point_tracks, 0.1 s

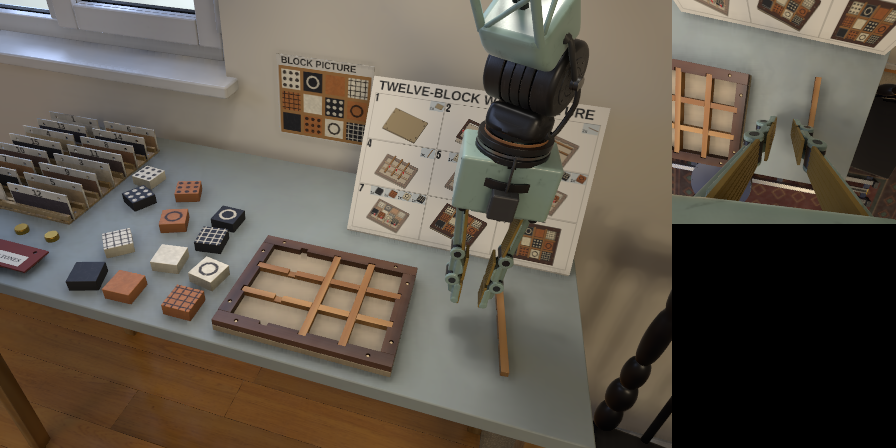R 207 97 764, -5 80 60, 97 18 -16, 29. Camera 614, 3 -80 -60
0: (488.5, 223.9, 0.691)
1: (454.1, 283.2, 0.768)
2: (486.6, 289.6, 0.760)

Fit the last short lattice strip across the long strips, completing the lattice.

0: (519.2, 233.4, 0.691)
1: (483.2, 292.2, 0.767)
2: (516.0, 298.0, 0.759)
